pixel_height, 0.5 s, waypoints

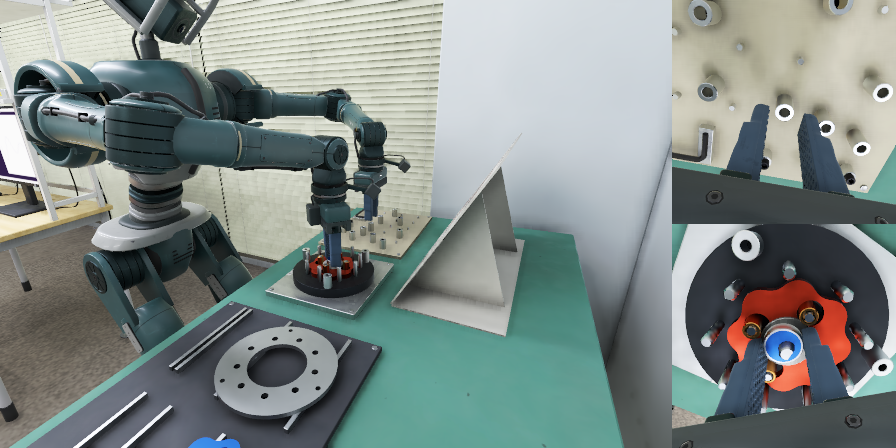R -17 315 655, 1 100 1, 28 0 -96, 29. L 84 315 910, 0 100 0, -47 0 -89, 25. Base. Camera 363, -1 35 94, 100 3 0

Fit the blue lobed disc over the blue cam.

R331248068500499500506 B500500500
